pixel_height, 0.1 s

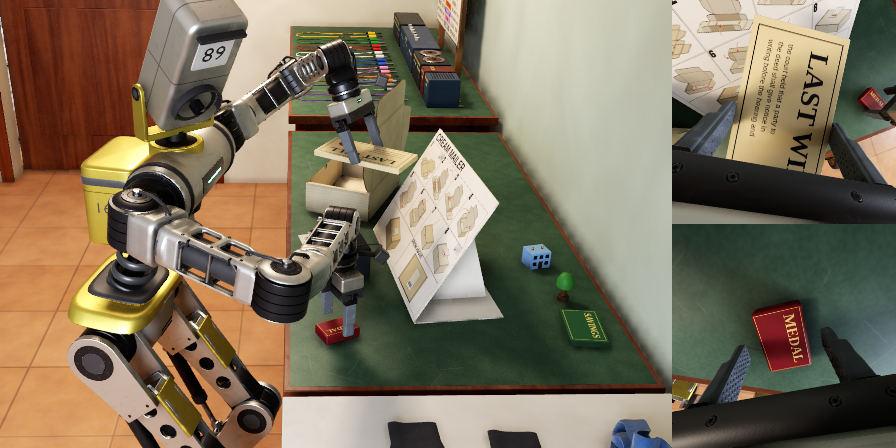R 25 877 1354, 0 100 0, 47 0 -88, 76. L 80 633 1637, 36 91 -19, -49 0 -87, 97. Base. Camera 915, 1 44 90, 100 -3 0

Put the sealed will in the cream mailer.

R336326018500499500500 L365149282500500500490 B500500500
